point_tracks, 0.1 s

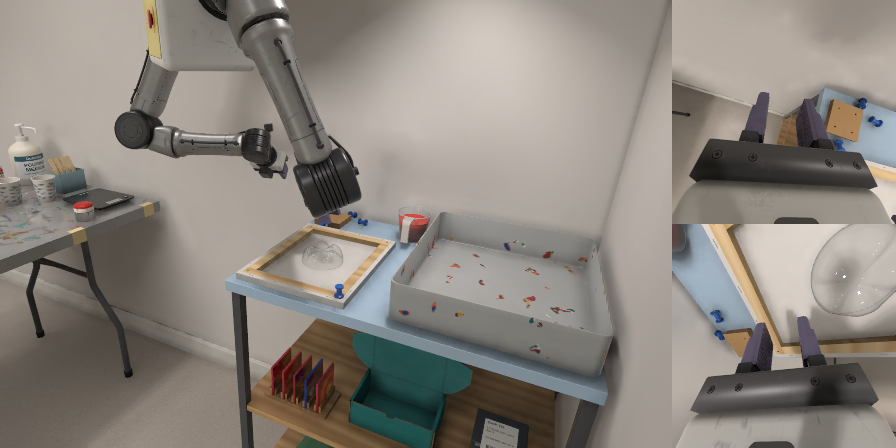R -19 -26 1162, 25 82 51, -56 55 -62, 33. L -181 -162 1344, 20 29 94, 96 13 -24, 36. Base. Camera 518, 3 -92 -38
0: (315.8, 173.7, 1.101)
1: (333.5, 208.1, 1.178)
2: (322.1, 218.9, 1.145)
10: (262.6, 153.3, 1.231)
11: (284.9, 171.2, 1.337)
12: (268.0, 169.4, 1.350)
base: (0.000, 0.000, 0.000)

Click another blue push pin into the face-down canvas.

0: (316.8, 170.6, 1.131)
1: (329.0, 203.9, 1.217)
2: (324.6, 214.6, 1.175)
10: (262.6, 153.3, 1.231)
11: (284.9, 171.2, 1.337)
12: (268.0, 169.4, 1.351)
